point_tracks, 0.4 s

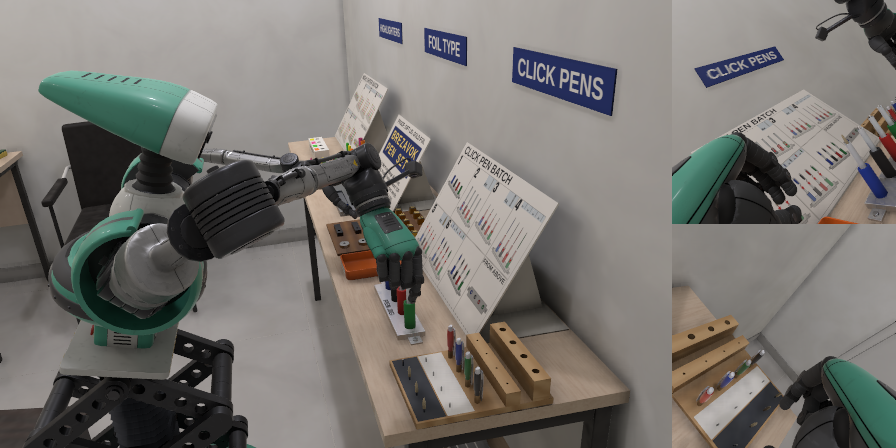R 112 107 945, 8 92 39, 45 32 -84, 23, tips 15 20 125, 15 74 125, 7 44 74, -10 40 66, -22 39 59. L 49 -32 1343, 57 81 -13, -57 51 65, 8, tips 15 -35 125, 21 -58 125, 4 -59 126, -12 -59 122, -28 -61 110. Base. Camera 1446, -8 -91 -40
0: (399.2, 221.4, 0.898)
1: (394.9, 282.1, 0.963)
2: (409.2, 292.9, 0.927)
3: (0.015, 0.020, 0.125)
4: (0.015, 0.074, 0.125)
5: (0.007, 0.044, 0.074)
6: (-0.010, 0.040, 0.066)
7: (-0.022, 0.039, 0.059)
10: (326.7, 169.1, 1.359)
11: (352.0, 212.5, 1.352)
12: (359.0, 206.3, 1.334)
13: (0.015, -0.035, 0.125)
14: (0.021, -0.058, 0.125)
15: (0.004, -0.059, 0.126)
16: (-0.012, -0.059, 0.122)
17: (-0.028, -0.061, 0.110)
base: (0.000, 0.000, 0.000)

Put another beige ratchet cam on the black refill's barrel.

0: (404.2, 270.1, 0.879)
1: (399.3, 328.6, 0.944)
2: (414.3, 341.3, 0.908)
6: (-0.010, 0.040, 0.065)
7: (-0.021, 0.039, 0.059)
10: (326.8, 169.2, 1.359)
11: (352.1, 212.6, 1.352)
12: (359.1, 206.4, 1.334)
14: (0.021, -0.058, 0.126)
